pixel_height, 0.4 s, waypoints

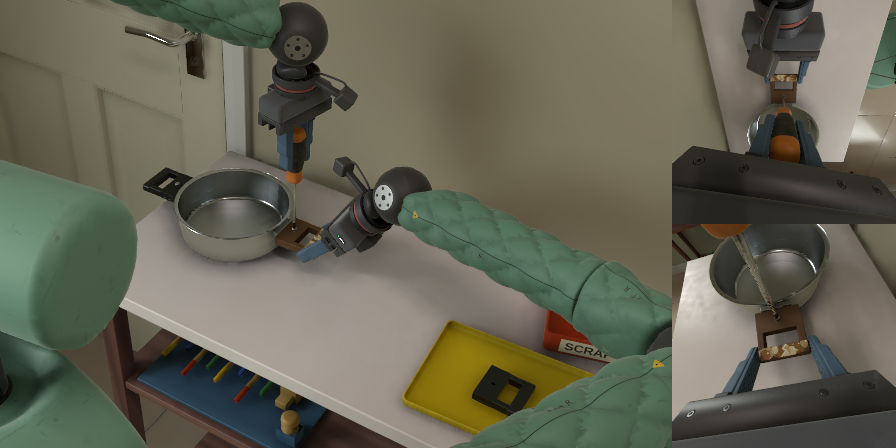R 8 925 1109, -59 73 34, 50 0 87, 66. L -32 771 1129, 0 100 1, -68 1 -74, 28. Base. Camera 972, 3 62 78, 100 -4 0

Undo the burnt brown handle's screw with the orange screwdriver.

R317241047500500500490 L293154204499496500472 B500500500
